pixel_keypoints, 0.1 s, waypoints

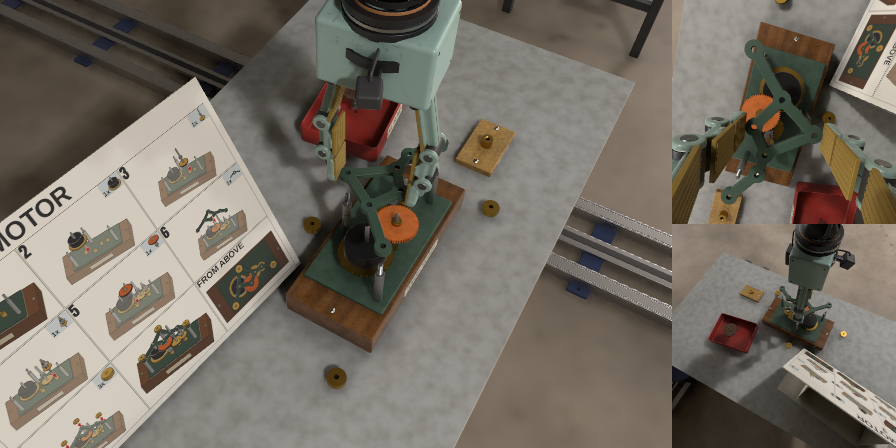R 47 -62 839, -1 57 82, -92 -32 21, 88. Camera 834, 0 -58 -81

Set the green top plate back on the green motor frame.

R543315506577441505500404503
